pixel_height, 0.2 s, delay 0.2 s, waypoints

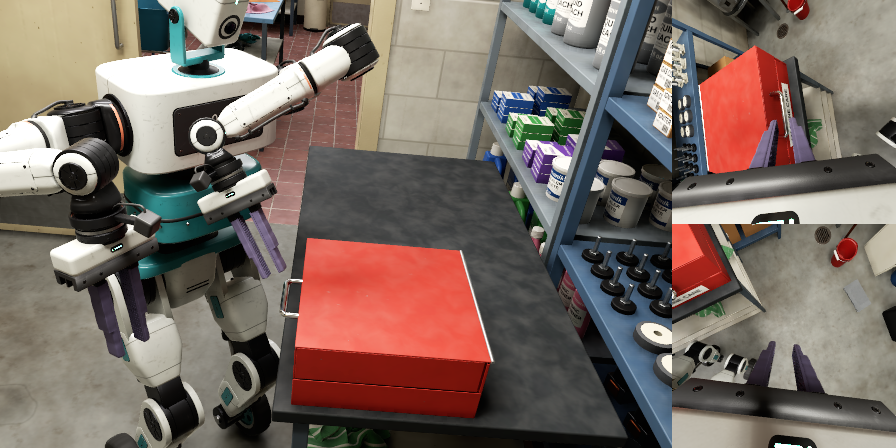R -243 603 655, 14 98 -10, -57 0 -82, 32. L -61 635 900, 49 81 -32, -85 52 2, 22. Base. Camera 780, 4 51 86, 100 -9 0

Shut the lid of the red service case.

R127338177500500500540 L268261161499500500540 B500500500
